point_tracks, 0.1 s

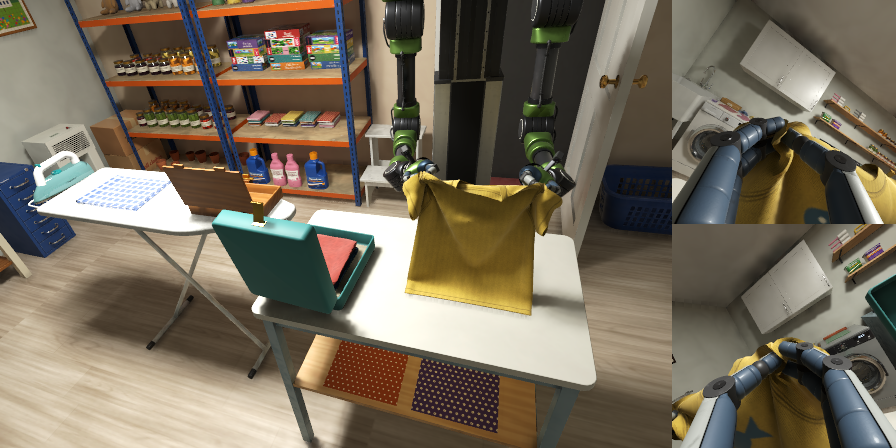R 215 -115 1019, -19 29 -94, -85 43 30, 0, tips 0 -10 144, 12 3 145, -12 3 145. L 478 -82 923, -35 30 -89, -82 -56 14, 0, tips 0 4 144, 12 -8 146, -12 -7 146. Base. Camera 846, -12 -80 -58
0: (418.3, 170.2, 1.131)
1: (422.4, 176.4, 1.016)
2: (415.3, 180.0, 1.022)
3: (0.000, -0.010, 0.144)
4: (0.012, 0.003, 0.145)
5: (-0.012, 0.003, 0.145)
10: (535.5, 177.9, 1.029)
11: (536.5, 185.6, 0.924)
12: (544.2, 190.3, 0.922)
13: (0.000, 0.004, 0.144)
14: (0.012, -0.008, 0.146)
15: (-0.012, -0.007, 0.146)
base: (0.000, 0.000, 0.000)

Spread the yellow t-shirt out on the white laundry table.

0: (417.0, 172.4, 1.091)
1: (420.2, 172.7, 0.972)
2: (412.8, 176.5, 0.978)
3: (0.000, 0.018, 0.127)
4: (0.012, -0.017, 0.133)
5: (-0.012, -0.018, 0.133)
10: (537.6, 180.8, 0.990)
11: (539.9, 182.0, 0.881)
12: (548.0, 187.0, 0.877)
13: (0.000, -0.024, 0.125)
14: (0.012, 0.014, 0.134)
15: (-0.012, 0.014, 0.134)
